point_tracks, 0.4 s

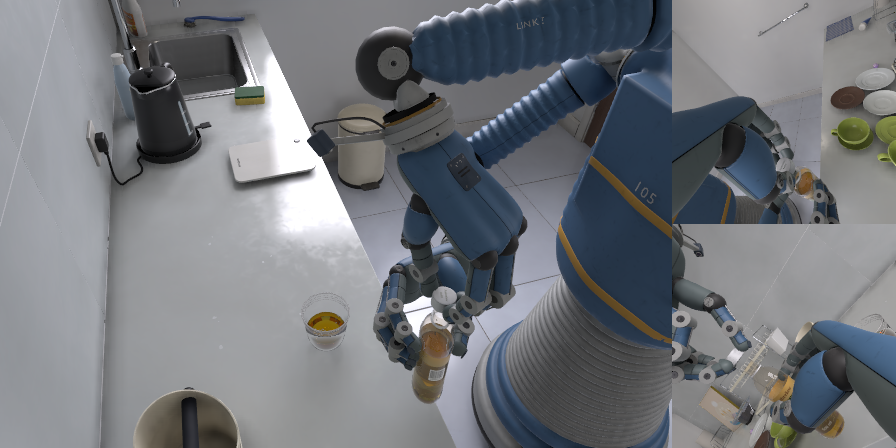R 152 182 789, 2 71 -70, -100 -2 -5, 43, tips 27 40 197, 36 110 199, 7 109 199, -22 107 193. L 149 96 700, 0 73 68, -73 -47 50, 20, tips 26 -50 197, 41 -97 199, 11 -95 199, -19 -69 90. Camera 1702, 0 -73 -69
0: (422.1, 280.0, 0.874)
1: (453.4, 341.4, 0.791)
2: (413.0, 341.2, 0.788)
3: (0.027, 0.040, 0.197)
4: (0.036, 0.110, 0.199)
5: (0.007, 0.109, 0.199)
6: (-0.022, 0.107, 0.193)
10: (458.4, 229.8, 0.618)
11: (431.9, 285.3, 0.710)
12: (456.5, 301.1, 0.690)
13: (0.026, -0.050, 0.197)
14: (0.041, -0.097, 0.199)
15: (0.011, -0.095, 0.199)
16: (-0.019, -0.069, 0.090)

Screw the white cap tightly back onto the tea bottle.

0: (422.1, 279.9, 0.873)
1: (448.8, 341.3, 0.790)
2: (417.6, 341.1, 0.788)
3: (0.031, 0.085, 0.182)
4: (0.036, 0.083, 0.191)
5: (0.007, 0.094, 0.195)
6: (-0.022, 0.103, 0.192)
10: (439.5, 226.9, 0.643)
11: (431.8, 290.9, 0.722)
12: (447.0, 298.8, 0.706)
13: (0.030, -0.091, 0.181)
14: (0.037, -0.074, 0.190)
15: (0.010, -0.077, 0.190)
